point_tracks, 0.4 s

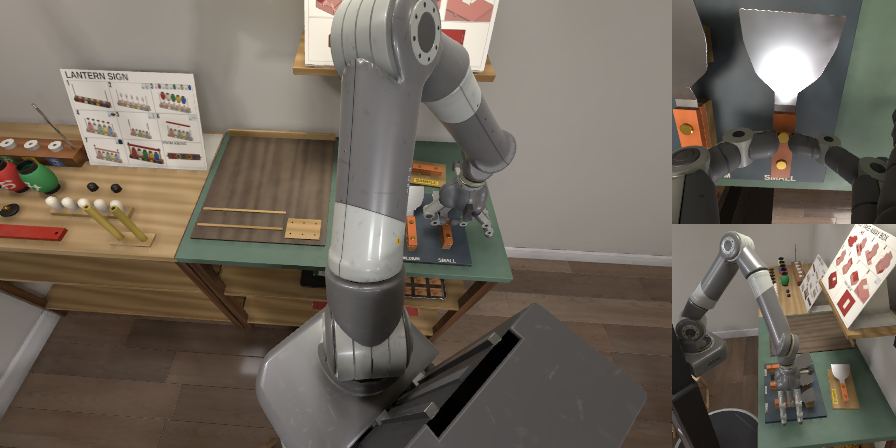R 317 -2 868, 0 56 83, 100 5 -4, 8, tips 0 -17 157, 30 113 166, 0 14 159, -30 111 167. Base. Head -40 56. Camera 771, 0 -56 -83
0: (460.6, 195.7, 0.768)
1: (441.3, 222.0, 0.868)
2: (451.1, 222.5, 0.867)
3: (0.000, -0.017, 0.157)
4: (0.030, 0.113, 0.166)
5: (0.000, 0.014, 0.159)
6: (-0.030, 0.111, 0.167)
base: (0.000, 0.000, 0.000)
head: (-0.690, 0.974)

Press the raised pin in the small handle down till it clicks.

0: (460.0, 192.7, 0.762)
1: (441.2, 219.9, 0.862)
2: (452.9, 220.2, 0.860)
3: (0.000, -0.019, 0.158)
4: (0.030, 0.120, 0.160)
5: (0.000, 0.017, 0.160)
6: (-0.030, 0.122, 0.160)
